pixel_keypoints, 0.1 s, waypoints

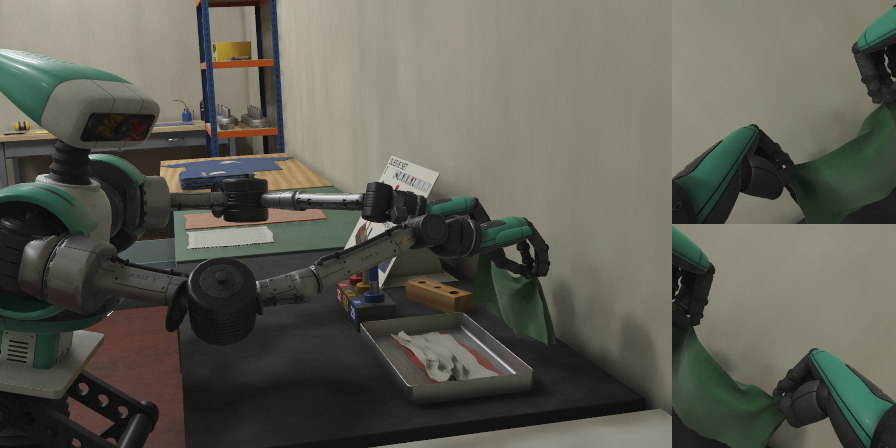R 322 72 1372, 62 70 36, 70 -70 15, 0, tips 14 36 123, 21 46 124, 3 45 124, -13 47 122, -28 49 109. L 284 38 1553, 66 74 15, -75 65 11, 0, tips 20 -43 122, 21 -54 127, 5 -40 122, -13 -47 122, -28 -49 109. Base. Camera 526, -5 -98 -19

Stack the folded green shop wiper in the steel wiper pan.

R653498501689580501697567501t506534481i497480489m502492495r500500500l500500500 L611467502648544502656534502t501470483i497528486m500503497r500500500l500499500 B501500500
